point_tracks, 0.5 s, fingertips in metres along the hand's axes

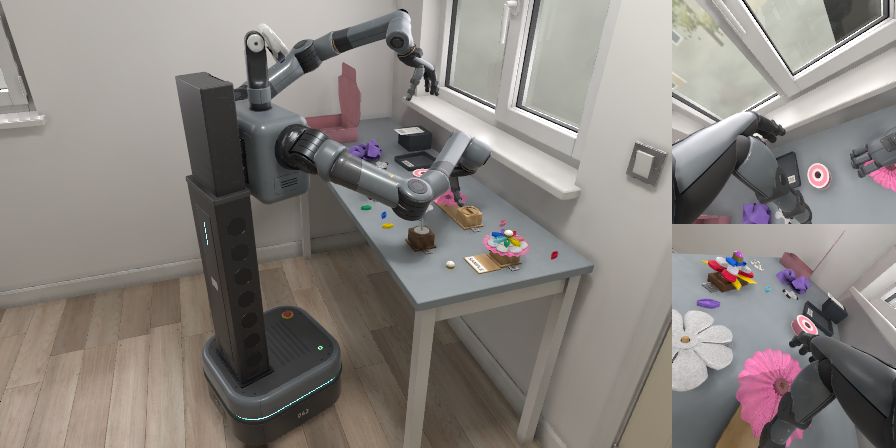R 386 -94 1623, 1 87 49, -29 -47 83, 96, tips 17 -32 110, 32 128 108, 6 129 109, -20 127 108. L 288 -435 1587, 1 87 49, -81 30 -51, 96, tips 17 13 122, 29 -106 123, 6 -107 125, -18 -107 121. Base. Camera 757, -1 -87 -49
0: (451.8, 162.8, 1.565)
1: (456.5, 202.8, 1.575)
2: (439.7, 188.6, 1.672)
3 thumb: (0.017, -0.032, 0.110)
4 index: (0.032, 0.128, 0.108)
5 middle: (0.006, 0.129, 0.109)
6 ring: (-0.020, 0.127, 0.108)
10: (423.9, 55.5, 1.528)
11: (408.5, 95.8, 1.558)
12: (433.2, 90.2, 1.617)
13 thumb: (0.017, 0.013, 0.122)
14 index: (0.029, -0.106, 0.123)
15 middle: (0.006, -0.107, 0.125)
16 ring: (-0.018, -0.107, 0.121)
base: (0.000, 0.000, 0.000)

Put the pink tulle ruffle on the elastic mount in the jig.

0: (451.7, 164.4, 1.568)
1: (456.4, 204.4, 1.578)
2: (439.7, 190.2, 1.675)
3 thumb: (0.017, -0.033, 0.109)
4 index: (0.032, 0.125, 0.110)
5 middle: (0.006, 0.126, 0.111)
6 ring: (-0.021, 0.127, 0.108)
10: (423.9, 55.5, 1.528)
11: (408.4, 95.8, 1.558)
12: (433.2, 90.2, 1.617)
